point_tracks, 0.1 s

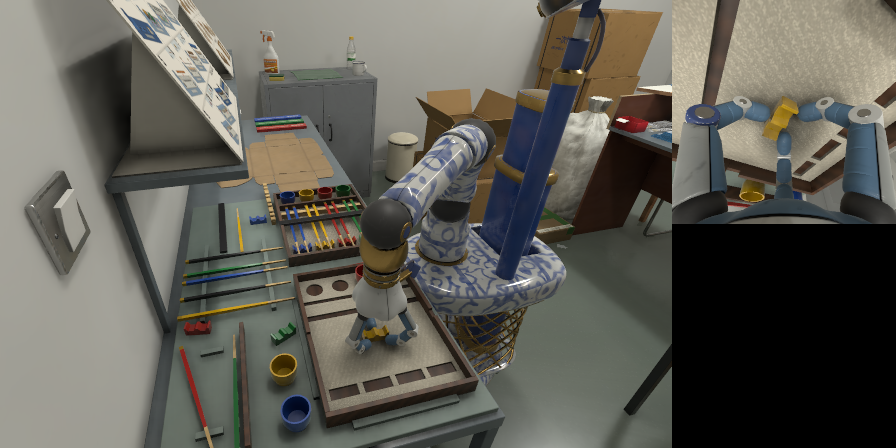R 73 211 674, 0 84 54, 22 53 -82, 34, tips 0 -25 132, 21 13 133, -22 13 133. Base. Camera 569, 0 -84 -54
0: (379.0, 289.5, 0.609)
1: (370.5, 327.0, 0.697)
2: (379.7, 350.2, 0.652)
3: (0.000, -0.025, 0.132)
4: (0.021, 0.013, 0.133)
5: (-0.022, 0.013, 0.133)
base: (0.000, 0.000, 0.000)

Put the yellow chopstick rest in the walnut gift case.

0: (379.0, 289.6, 0.609)
1: (370.6, 327.5, 0.696)
2: (379.6, 350.0, 0.653)
3: (0.000, -0.022, 0.132)
4: (0.019, 0.011, 0.133)
5: (-0.020, 0.011, 0.132)
